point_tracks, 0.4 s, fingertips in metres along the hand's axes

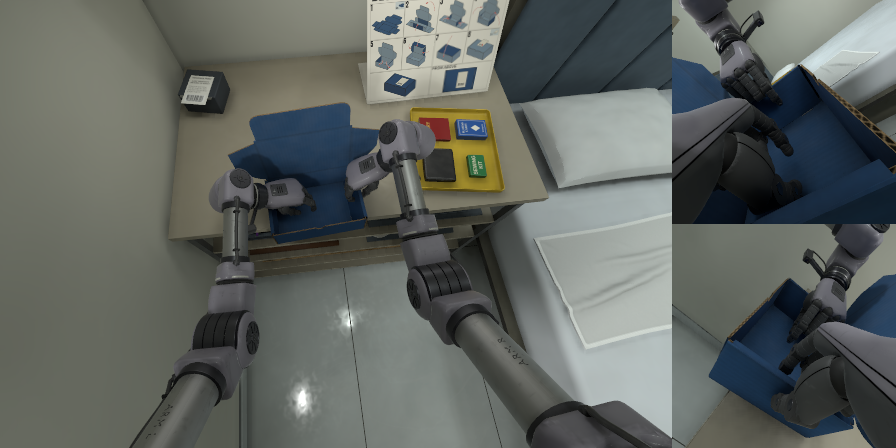R 62 -78 802, -4 37 93, -98 16 -11, 3, tips 14 37 123, 22 64 125, 5 46 70, -11 40 60, -27 38 55. L -88 -42 822, 32 25 91, -90 37 22, 16, tips 15 -25 124, 22 -69 126, 5 -43 74, -11 -40 66, -27 -38 59. Base. Head -9 69. Camera 1576, 0 -36 -93
0: (363.5, 171.2, 0.691)
1: (361.7, 193.9, 0.803)
2: (353.6, 195.2, 0.801)
3 thumb: (0.014, 0.037, 0.123)
4 index: (0.022, 0.064, 0.125)
5 middle: (0.005, 0.046, 0.070)
6 ring: (-0.011, 0.040, 0.060)
7 little: (-0.027, 0.038, 0.055)
10: (283.2, 193.5, 0.713)
11: (298.2, 210.6, 0.826)
12: (309.4, 205.8, 0.819)
13 thumb: (0.015, -0.025, 0.124)
14 index: (0.022, -0.069, 0.126)
15 middle: (0.005, -0.043, 0.074)
16 ring: (-0.011, -0.040, 0.066)
17 little: (-0.027, -0.038, 0.059)
base: (0.000, 0.000, 0.000)
head: (-0.150, 1.200)

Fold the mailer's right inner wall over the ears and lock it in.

0: (364.9, 170.5, 0.687)
1: (361.5, 193.7, 0.799)
2: (354.4, 194.8, 0.796)
3 thumb: (0.020, 0.071, 0.105)
4 index: (0.019, 0.032, 0.108)
5 middle: (0.005, 0.046, 0.066)
6 ring: (-0.011, 0.041, 0.058)
7 little: (-0.027, 0.039, 0.053)
10: (283.6, 197.0, 0.722)
11: (295.4, 214.9, 0.838)
12: (312.9, 207.4, 0.825)
13 thumb: (0.011, -0.004, 0.125)
14 index: (0.023, -0.069, 0.126)
16 ring: (-0.012, -0.040, 0.066)
head: (-0.149, 1.200)
